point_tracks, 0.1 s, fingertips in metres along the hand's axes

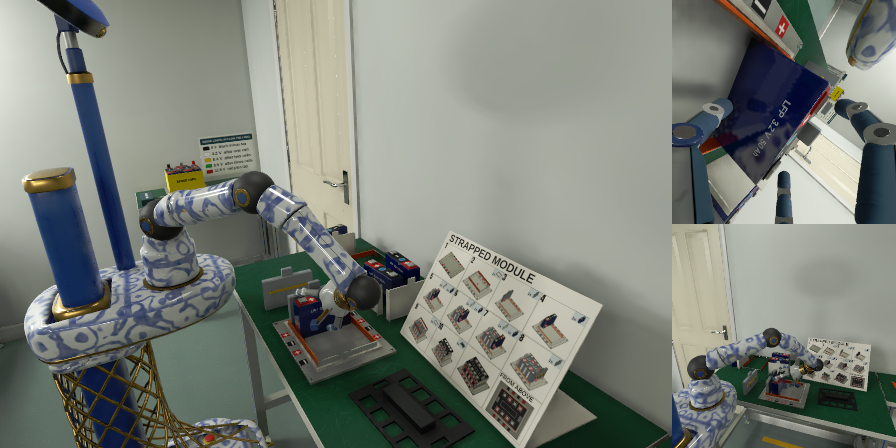R -33 202 1122, -36 23 90, -27 -95 13, 125, tips 0 -71 147, 61 35 147, -61 35 147. Base. Camera 665, -6 -94 -34
0: (339.3, 296.3, 1.013)
1: (329.7, 326.7, 1.112)
2: (315.3, 272.9, 1.131)
3 thumb: (0.000, -0.071, 0.147)
4 index: (0.061, 0.035, 0.147)
5 middle: (-0.061, 0.035, 0.147)
base: (0.000, 0.000, 0.000)

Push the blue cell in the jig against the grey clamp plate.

0: (336.1, 293.5, 1.028)
1: (326.9, 323.7, 1.127)
2: (312.7, 270.5, 1.146)
